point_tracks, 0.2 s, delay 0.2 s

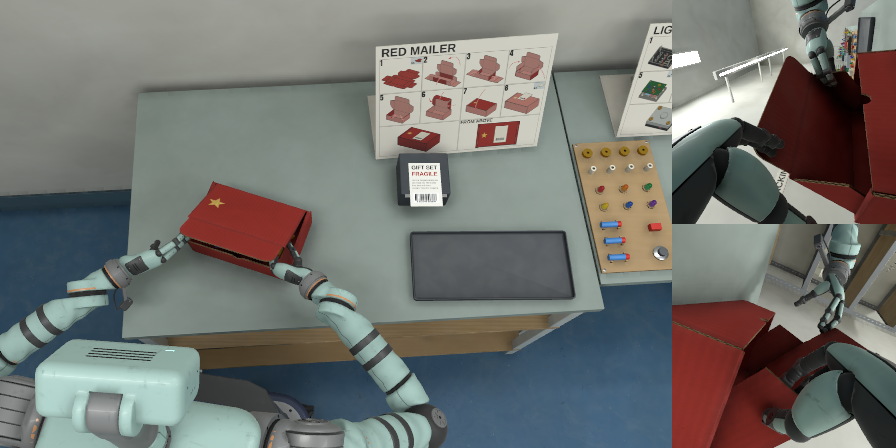R -115 50 1350, -11 -72 68, -98 -4 -20, 4, tips 12 29 104, 17 52 103, 3 37 105. L -360 35 1324, 39 -58 72, -80 18 58, 81, tips 13 11 103, 18 -89 104, 3 -90 105. Base. Camera 1395, 1 -36 -93
0: (286.3, 288.3, 1.268)
1: (288.5, 245.6, 1.352)
2: (277.9, 245.3, 1.347)
3: (0.012, 0.029, 0.104)
4: (0.017, 0.052, 0.103)
5: (0.003, 0.037, 0.105)
10: (136.0, 274.2, 1.238)
11: (155.6, 242.5, 1.352)
12: (185.2, 235.0, 1.295)
13: (0.013, 0.011, 0.103)
14: (0.018, -0.089, 0.104)
15: (0.003, -0.090, 0.105)
base: (0.000, 0.000, 0.000)

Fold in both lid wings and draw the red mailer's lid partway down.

0: (286.8, 288.4, 1.268)
1: (288.0, 245.7, 1.352)
2: (279.1, 245.4, 1.348)
3: (0.011, 0.039, 0.100)
4: (0.017, 0.053, 0.103)
5: (0.006, 0.023, 0.094)
10: (123.7, 231.4, 1.208)
11: (145.5, 236.5, 1.337)
12: (171.8, 205.8, 1.303)
14: (0.018, -0.090, 0.104)
